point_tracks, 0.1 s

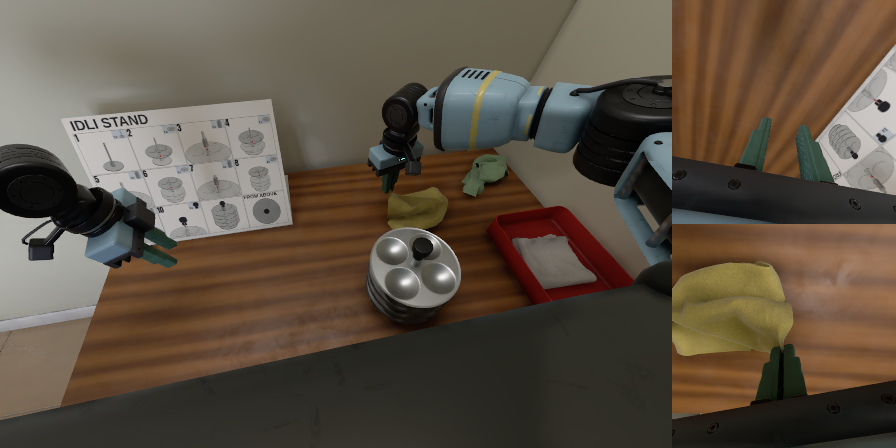R 130 -93 659, -1 59 81, -91 34 -26, 2. L -309 52 484, 24 50 84, -35 -76 55, 30. Base. Camera 564, 0 -60 -80
0: (396.2, 146.1, 0.563)
1: (390.7, 184.4, 0.662)
2: (383.1, 187.1, 0.656)
10: (103.3, 217.9, 0.383)
11: (166.9, 240.5, 0.497)
12: (166.8, 262.6, 0.470)
base: (0.000, 0.000, 0.000)

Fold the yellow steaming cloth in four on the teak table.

0: (398.8, 143.0, 0.556)
1: (393.3, 182.0, 0.656)
2: (384.7, 185.0, 0.650)
10: (103.7, 218.1, 0.384)
11: (167.2, 240.6, 0.498)
12: (167.0, 262.8, 0.471)
